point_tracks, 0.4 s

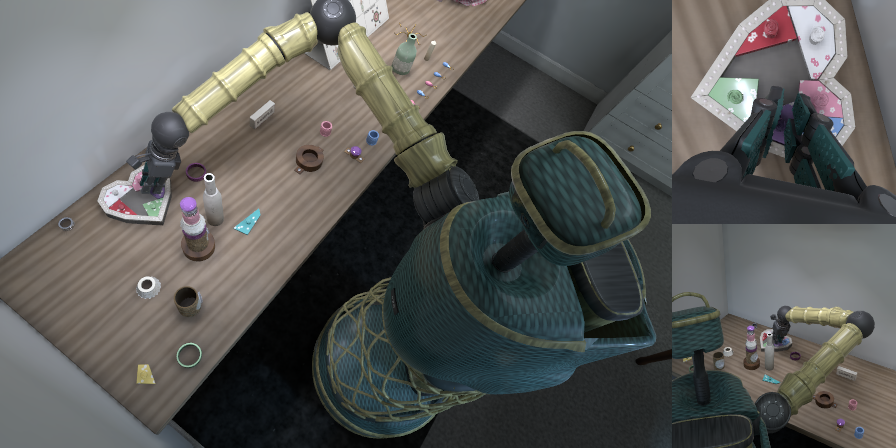R -515 -109 1216, -50 51 70, -33 -86 39, 13. Base. Camera 1154, 17 -46 -87
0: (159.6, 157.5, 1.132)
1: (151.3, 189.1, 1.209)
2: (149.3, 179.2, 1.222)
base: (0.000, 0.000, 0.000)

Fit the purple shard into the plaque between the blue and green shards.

0: (160.3, 157.0, 1.133)
1: (151.8, 188.1, 1.211)
2: (150.0, 179.1, 1.223)
